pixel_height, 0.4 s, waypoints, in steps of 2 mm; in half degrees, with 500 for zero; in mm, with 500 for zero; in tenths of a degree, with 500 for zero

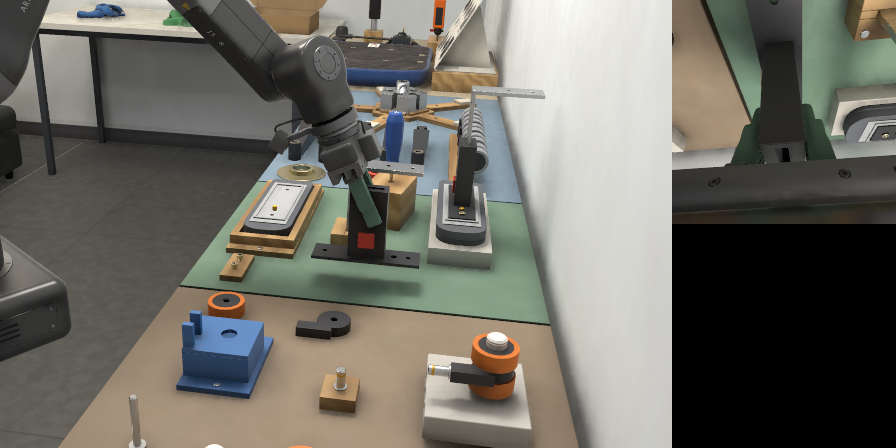R 68 395 961, 43 90 -6, 15 0 99, 28. Base. Camera 1267, 1 40 92, 100 -3 0

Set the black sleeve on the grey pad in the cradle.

R332186444500551500472 B500500500
